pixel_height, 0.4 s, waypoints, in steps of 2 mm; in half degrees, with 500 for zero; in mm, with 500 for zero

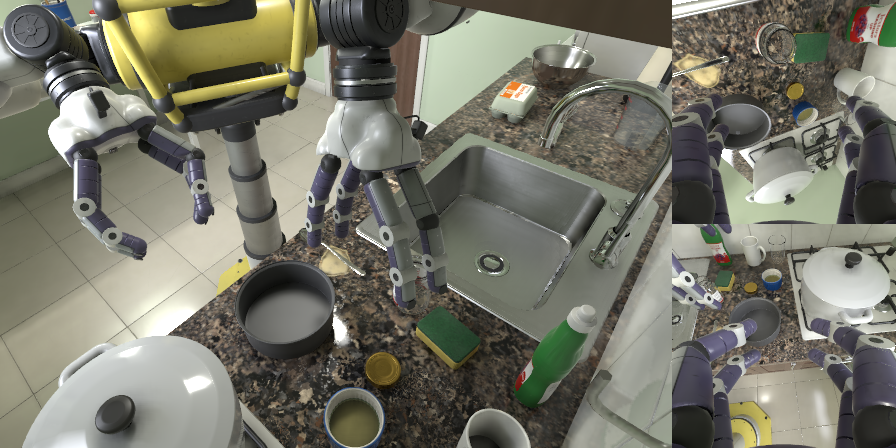R -286 445 459, 51 67 -54, -73 0 -68, 88, tips 30 -57 234, 29 57 235, -29 57 235, -29 -57 235. L 34 475 414, 2 93 -37, 57 -31 -76, 202, tips 29 117 235, 29 -116 235, -29 -116 235, -29 116 235. Camera 1569, -2 70 71, 100 3 0

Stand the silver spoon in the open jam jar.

R168225562500500500499t500500500i500500500m500500500r500500500 L366251546502507498481t500487500i500512500m500513499r500487500
